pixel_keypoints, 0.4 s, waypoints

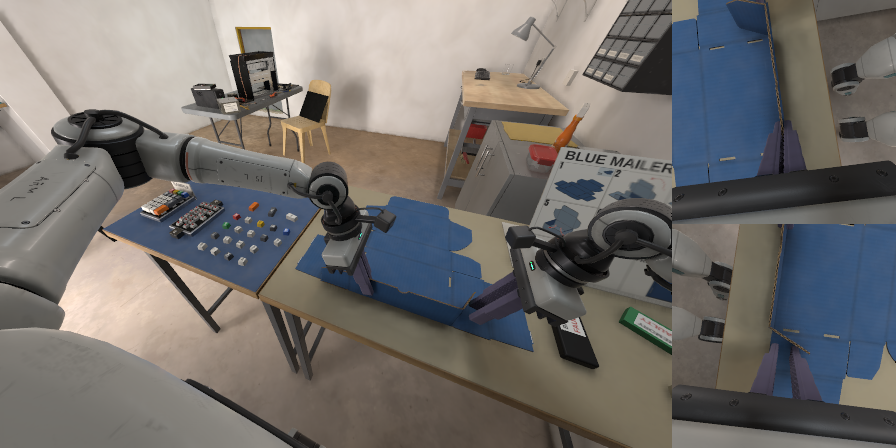R 284 174 447, -24 66 71, 38 -61 69, 19. L 70 140 496, 32 78 54, -38 63 -68, 3. Base. Camera 475, 0 -74 -67

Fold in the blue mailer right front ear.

R652561570611618556612591561 L516539517529602518531592509 B500500500
